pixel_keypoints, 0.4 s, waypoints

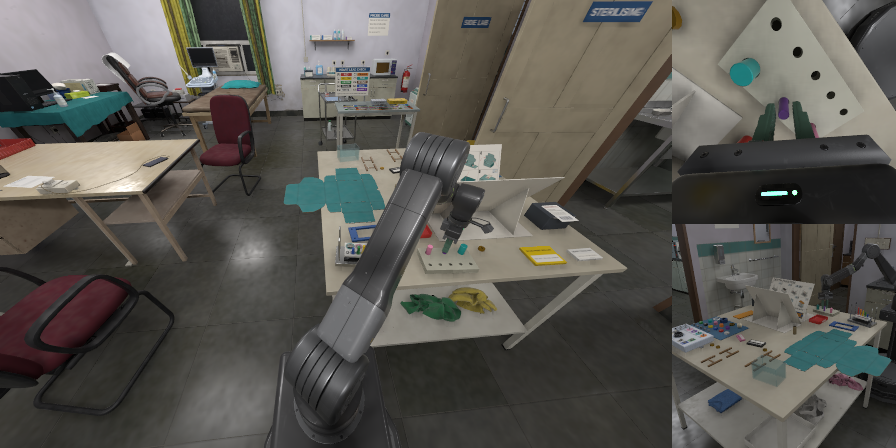R 423 88 855, 0 77 64, -59 52 -62, 22. Base. Head -4 40. Camera 674, 0 -76 -64

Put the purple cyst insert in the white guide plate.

R620497499610530491608535507 B500500500 E501500
